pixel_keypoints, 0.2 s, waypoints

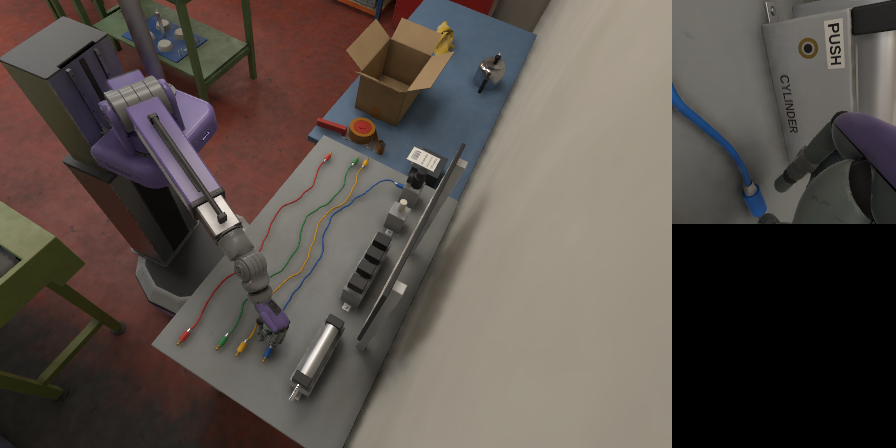R -187 324 1050, -35 87 34, 91 40 -9, 7, tips 15 28 121, 16 65 123, 7 36 85, -9 31 78, -18 32 69. Base. Camera 1126, 10 -51 -86

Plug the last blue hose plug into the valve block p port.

R445632509427678509438686508t500497501i500504501m500500502r500500500l500501501 B500500500
